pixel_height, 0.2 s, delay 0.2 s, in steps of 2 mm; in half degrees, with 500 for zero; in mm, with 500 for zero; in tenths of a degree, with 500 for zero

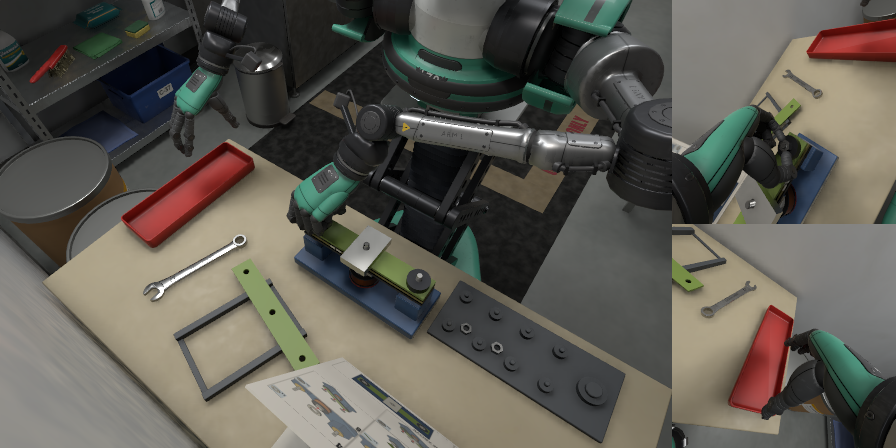R -276 586 669, 1 100 -1, -74 1 -67, 96, tips 15 -12 123, 21 106 124, 4 106 125, -13 107 122, -28 104 102. L -47 589 443, 1 100 0, 92 -1 39, 9, tips 17 -27 106, 19 -59 108, 6 -43 74, -10 -40 66, -21 -39 59. Base. Camera 1542, -2 80 60, 100 3 0

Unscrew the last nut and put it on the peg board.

R210135478 L318221477500469500491t502477490i504519486m500500497r500500497l500500498 B500500500
